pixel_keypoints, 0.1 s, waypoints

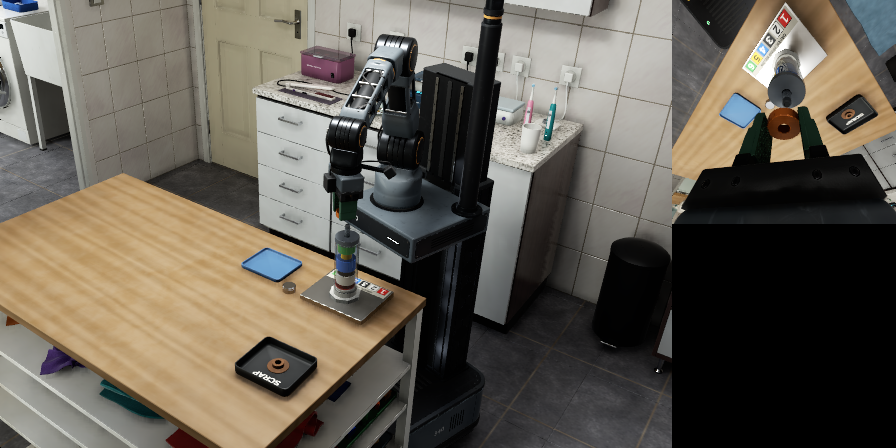R 19 -32 1587, -3 87 50, 31 48 -82, 34. Base. Camera 1001, 3 -87 -49

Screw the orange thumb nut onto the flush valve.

R512415502510483493512488511 B500500500
